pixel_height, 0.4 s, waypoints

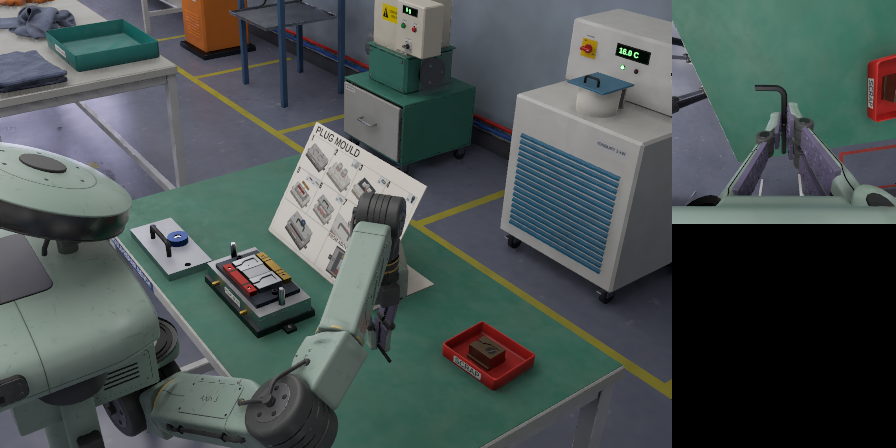R 72 831 1035, 0 100 0, 92 0 39, 6. Base. Camera 984, 0 50 86, 100 0 0

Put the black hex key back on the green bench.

R375372074500490500494 B500500500
